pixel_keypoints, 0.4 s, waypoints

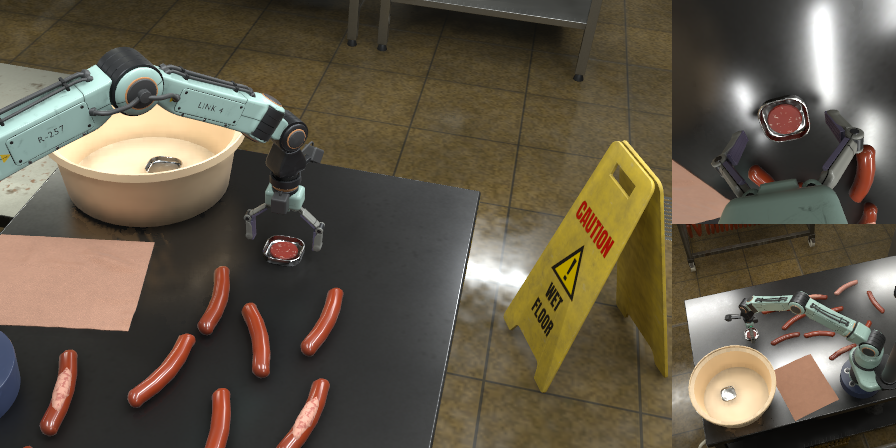R -80 29 1419, -5 80 60, 97 17 -14, 92. Camera 906, 5 -80 -60

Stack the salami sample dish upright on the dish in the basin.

R449436503424524501470537504
